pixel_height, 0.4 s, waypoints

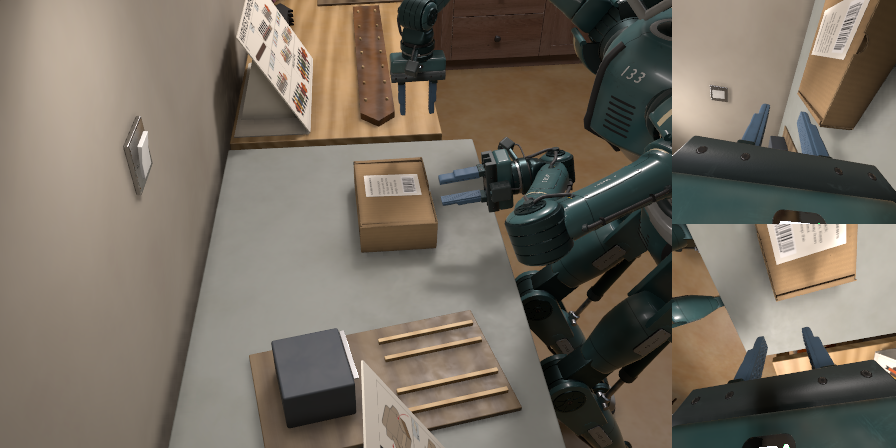R 136 757 1345, 1 100 0, -100 1 -1, 50. L 171 795 1095, -99 14 -3, 14 99 0, 40. Base. Camera 927, -3 62 78, 100 5 0

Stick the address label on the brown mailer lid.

R416107170500500500500 L446194131500500499501 B500500500
